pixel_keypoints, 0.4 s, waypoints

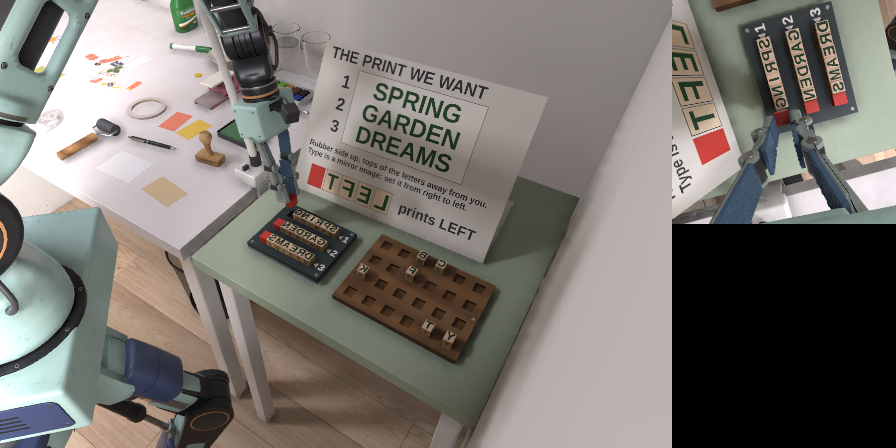R -94 -67 908, 18 82 55, -57 54 -63, 17. Base. Camera 673, -1 -70 -71

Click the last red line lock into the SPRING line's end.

R434372512453453505447460517 B500500500
